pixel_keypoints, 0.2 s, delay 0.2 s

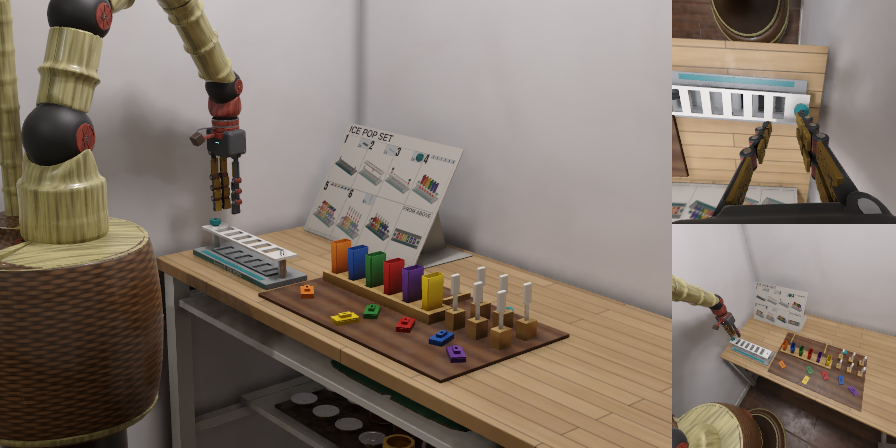R -253 -49 2488, 1 96 28, -68 -20 70, 40. Base. Camera 767, 0 -96 -28

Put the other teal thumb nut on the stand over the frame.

R432399486441477486425469487 B500500500
